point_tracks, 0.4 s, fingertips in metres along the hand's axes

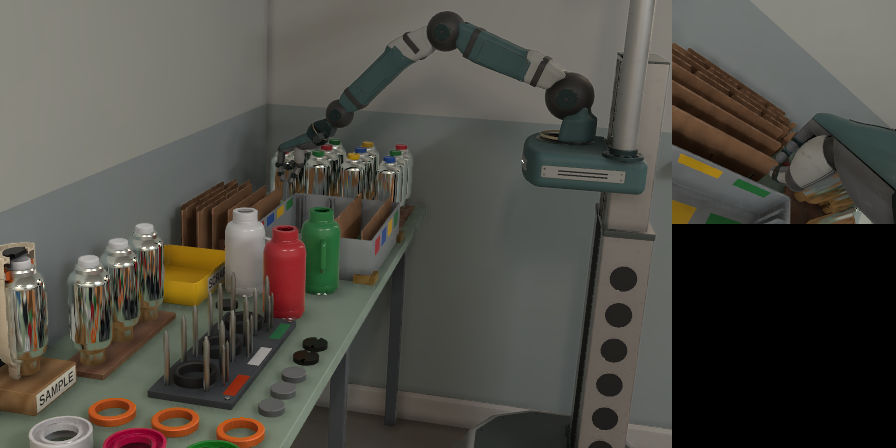R -135 -126 2409, -19 95 26, -88 -28 38, 1, tips 15 35 124, 16 59 125, 7 44 74. Base. Camera 689, 4 -96 -27
0: (293.5, 134.5, 2.378)
1: (289.1, 178.0, 2.405)
2: (282.6, 176.1, 2.412)
3 thumb: (0.015, 0.035, 0.124)
4 index: (0.016, 0.059, 0.125)
5 middle: (0.007, 0.044, 0.074)
base: (0.000, 0.000, 0.000)

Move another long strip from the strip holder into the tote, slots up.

0: (293.6, 134.6, 2.378)
1: (289.2, 178.1, 2.405)
2: (282.6, 176.1, 2.412)
4 index: (0.015, 0.059, 0.125)
base: (0.018, 0.000, 0.017)
